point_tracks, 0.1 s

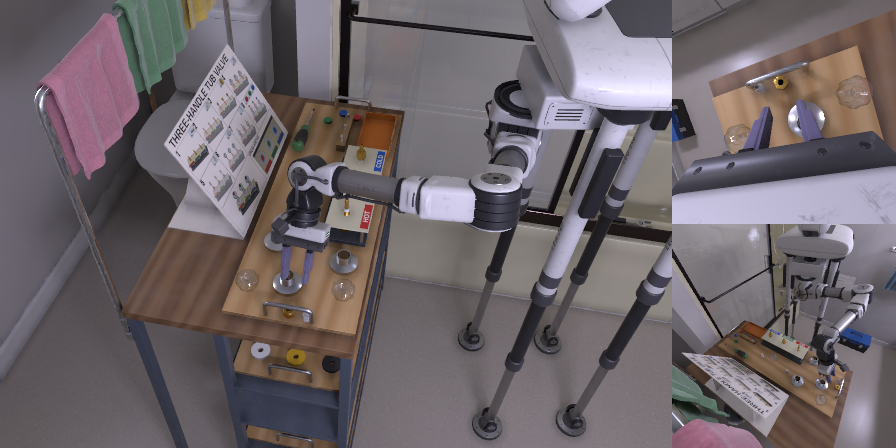R -85 107 1300, -14 93 35, -95 -22 20, 34. Camera 1096, 2 -69 -72
0: (301.2, 220.9, 1.258)
1: (306.7, 277.0, 1.294)
2: (282.3, 270.8, 1.306)

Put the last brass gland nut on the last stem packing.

0: (297.7, 232.7, 1.259)
1: (303.5, 288.7, 1.293)
2: (278.9, 283.1, 1.303)
